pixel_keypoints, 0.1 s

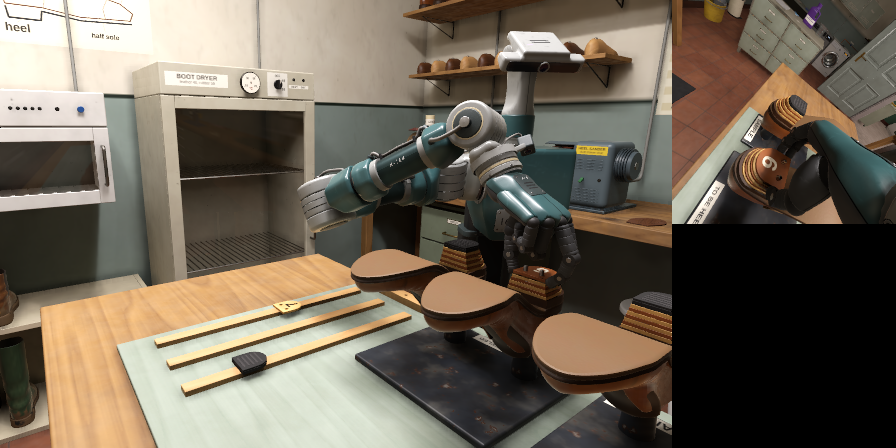R 279 66 606, 0 98 22, 56 18 -81, 46, tips 15 15 124, 24 76 126, 7 77 125, -10 43 57, -22 42 52. Base. Camera 1208, 1 -97 -23

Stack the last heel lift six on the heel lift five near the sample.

R705443501673559504720580498t500498500i500502500m500502500r500500499l500500499 B500500500
